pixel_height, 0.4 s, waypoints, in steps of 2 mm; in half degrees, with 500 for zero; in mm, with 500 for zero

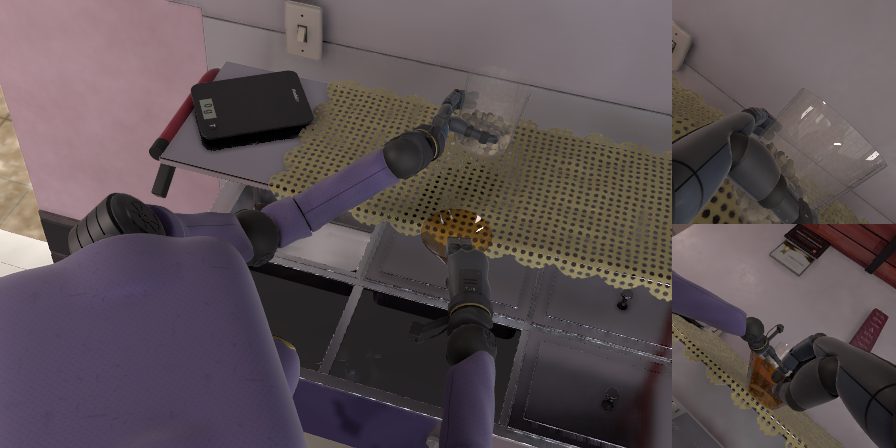R 209 1092 956, 7 64 76, 6 -77 64, 0, tips 17 36 105, 26 49 106, 7 49 106. L 284 1068 1276, 97 19 18, 19 -3 -98, 83, tips 17 16 101, 26 -98 102, 7 -98 102. Camera 2379, 1 73 69, 100 -2 0

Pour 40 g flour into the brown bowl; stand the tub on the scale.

R455260644500500500501t503519491i500488495m500486491 L477119663492532508500t502488504i500511503m500505502
